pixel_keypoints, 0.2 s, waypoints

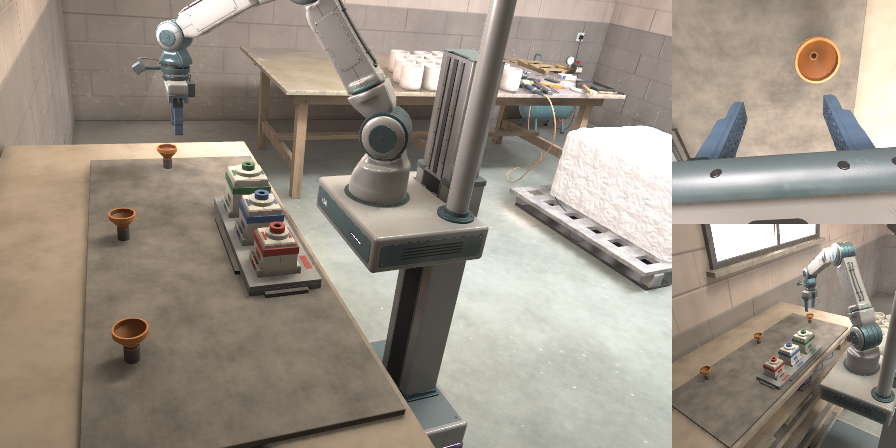R -410 -254 1445, -10 89 45, -34 -46 82, 70. Base. Camera 614, 10 -89 -45

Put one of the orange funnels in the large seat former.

R331300533334376533331359531 B500500499
